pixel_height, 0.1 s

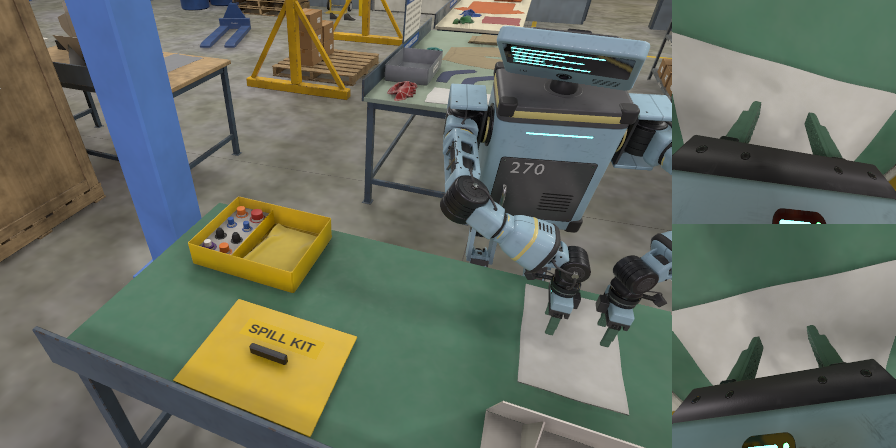R 579 938 820, 0 100 1, 36 -1 93, 63. L 707 936 777, -1 100 0, -36 0 -93, 63. Base. Camera 996, -1 59 81, 100 1 0

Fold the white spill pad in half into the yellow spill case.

R549320058500500500500 L603331060500500500500 B500500500
